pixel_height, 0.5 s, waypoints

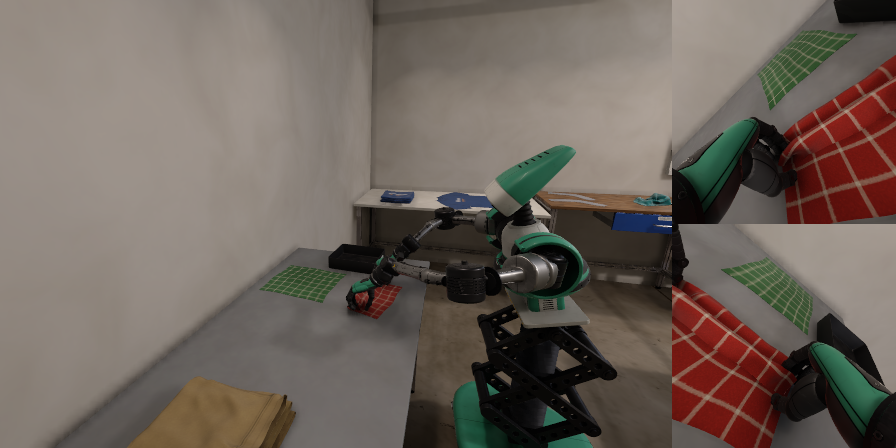R 195 661 1324, -5 100 1, -91 -5 41, 25, tips 15 26 124, 21 67 125, 4 67 125, -13 67 122, -28 69 109. L 88 661 1121, -5 100 1, 90 5 -42, 31, tips 15 -26 125, 20 -72 125, 4 -73 125, -12 -68 122, -28 -70 109. Base. Camera 681, 0 29 96, 100 1 0

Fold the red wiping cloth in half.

R383281019500500500515t500493500i500507500m500508500r500508500l500507500 L362305020500500500510t500507500i501497501m500498500r500493500l500493500 B500500500
